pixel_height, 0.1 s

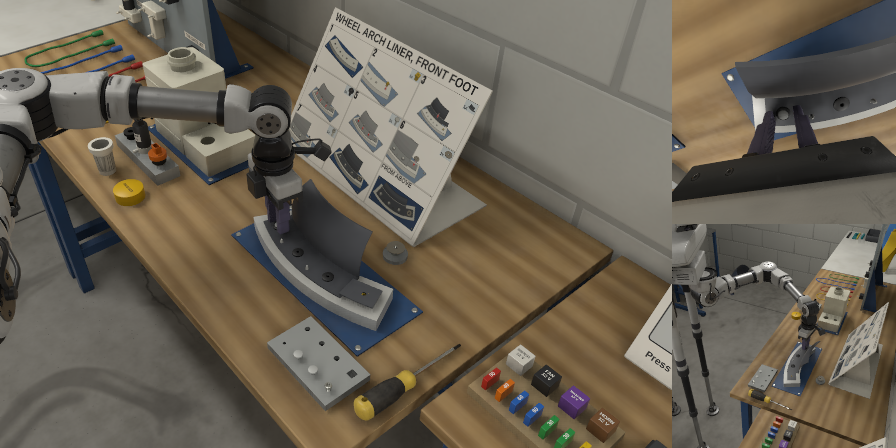R -106 768 891, 0 100 1, 52 1 -86, 26. Base. Camera 814, 0 66 75, 100 0 0

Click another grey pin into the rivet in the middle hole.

R277215057500500500499 B500500500
